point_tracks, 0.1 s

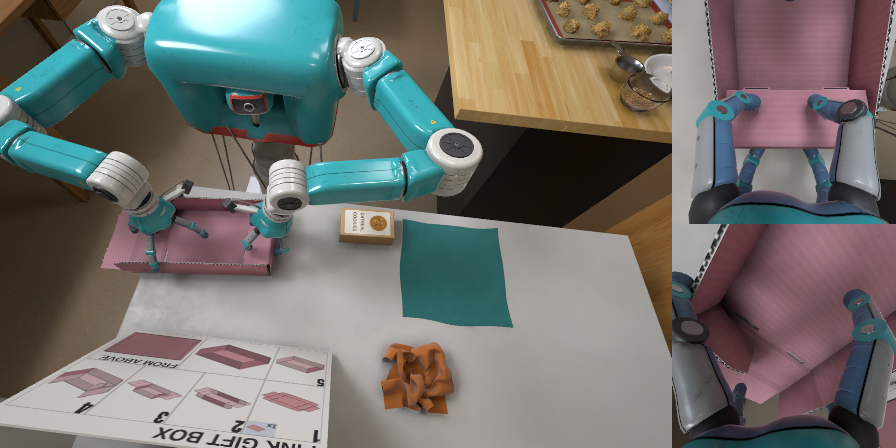R -380 21 741, -4 46 88, -6 88 -47, 126, tips 0 -95 107, 79 0 118, 0 90 112, -79 0 118. L -160 27 727, -37 43 82, -65 -76 10, 70, tips 0 42 123, 41 0 123, 0 -42 123, -42 0 123. Base. Camera 1488, 5 -46 -88
0: (144.3, 205.3, 0.635)
1: (178.4, 204.8, 0.775)
2: (159.4, 262.0, 0.707)
3: (0.000, -0.095, 0.107)
4: (0.079, 0.000, 0.118)
5: (0.000, 0.090, 0.112)
6: (-0.079, 0.000, 0.118)
10: (275.7, 210.5, 0.628)
11: (251.4, 220.1, 0.731)
12: (276.4, 250.6, 0.722)
13: (0.000, 0.042, 0.123)
14: (0.041, 0.000, 0.123)
15: (0.000, -0.042, 0.123)
16: (-0.042, 0.000, 0.123)
base: (0.000, 0.000, 0.000)

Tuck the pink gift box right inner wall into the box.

0: (145.0, 206.4, 0.638)
1: (178.8, 205.7, 0.779)
2: (159.9, 262.6, 0.711)
3: (0.000, -0.089, 0.112)
5: (0.000, 0.084, 0.115)
10: (275.6, 210.7, 0.628)
11: (251.2, 220.2, 0.731)
12: (276.1, 250.6, 0.722)
16: (-0.040, 0.000, 0.123)
